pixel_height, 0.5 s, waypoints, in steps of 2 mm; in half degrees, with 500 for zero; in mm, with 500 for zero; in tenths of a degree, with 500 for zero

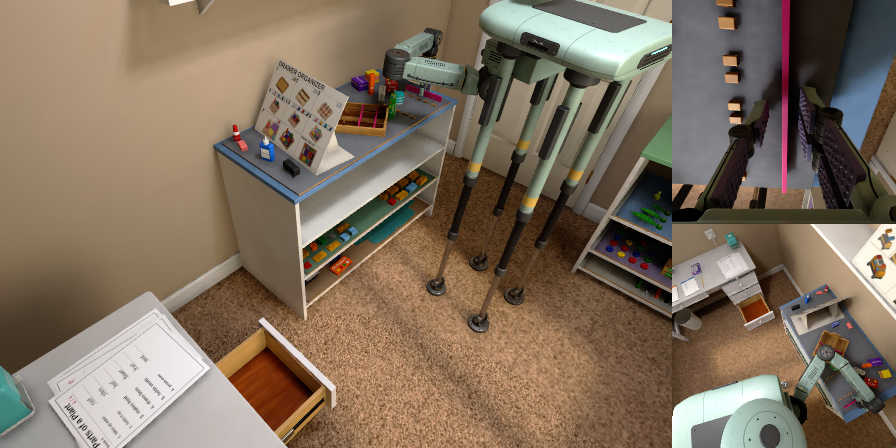R 422 910 1872, 0 100 0, 65 0 76, 29. Base. Camera 1695, 0 69 72, 100 -1 0

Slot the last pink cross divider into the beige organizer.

R423090393500499501471 B500500500
